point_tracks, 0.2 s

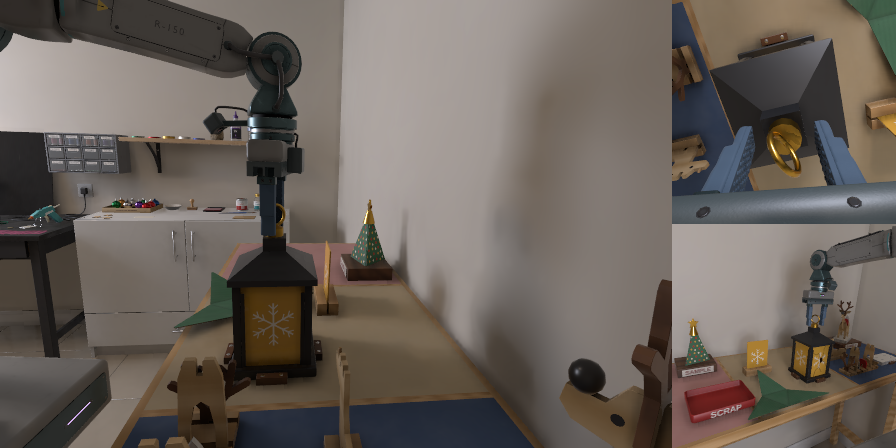R -96 -1 529, -4 98 20, 3 -20 98, 48. Camera 327, 3 -98 -20
0: (271.7, 140.8, 0.505)
1: (266.7, 226.9, 0.496)
2: (276.2, 218.1, 0.563)

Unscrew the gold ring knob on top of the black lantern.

0: (273.6, 142.7, 0.507)
1: (259.5, 228.1, 0.497)
2: (285.7, 220.0, 0.564)
